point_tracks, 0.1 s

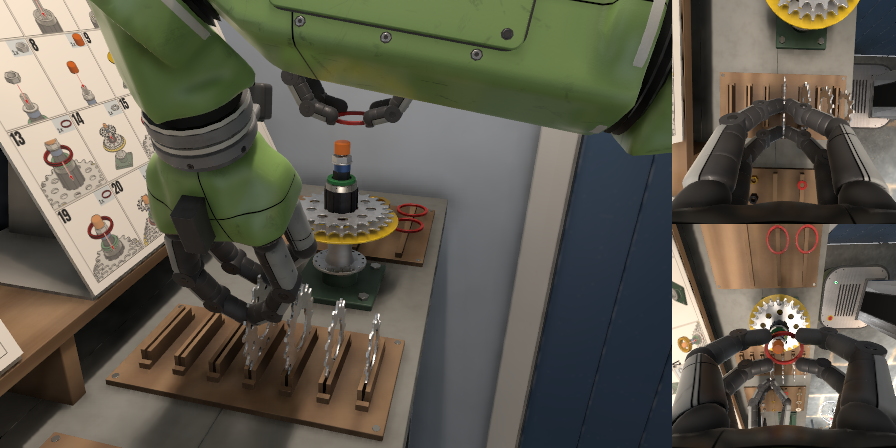R 18 -100 539, -1 91 41, 97 11 -22, 22, tips 18 -19 129, 18 19 129, -18 20 130, -18 -20 130. L -63 52 424, 8 68 73, 97 12 -21, 0, tips 18 6 146, 18 -6 146, -18 -6 146, -18 6 146. Base. Camera 300, 2 -91 -41
0: (356.9, -8.7, 0.489)
1: (332.8, 121.2, 0.543)
2: (374.4, 124.2, 0.534)
3: (0.018, -0.019, 0.129)
4: (0.018, 0.019, 0.129)
5: (-0.018, 0.020, 0.130)
6: (-0.018, -0.020, 0.130)
10: (218.8, 175.7, 0.336)
11: (266.9, 291.1, 0.422)
12: (242.9, 287.4, 0.426)
13: (0.018, 0.006, 0.146)
14: (0.018, -0.006, 0.146)
15: (-0.018, -0.006, 0.146)
16: (-0.018, 0.006, 0.146)
base: (0.000, 0.000, 0.000)

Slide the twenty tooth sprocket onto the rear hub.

0: (345.3, 17.1, 0.488)
1: (322.0, 144.7, 0.541)
2: (362.5, 148.3, 0.532)
4: (0.018, 0.018, 0.129)
5: (-0.018, 0.018, 0.129)
6: (-0.018, -0.017, 0.129)
10: (218.6, 175.5, 0.336)
11: (266.8, 290.9, 0.422)
12: (242.8, 287.2, 0.426)
13: (0.018, -0.014, 0.134)
14: (0.018, 0.023, 0.127)
15: (-0.018, 0.024, 0.126)
16: (-0.018, -0.023, 0.127)
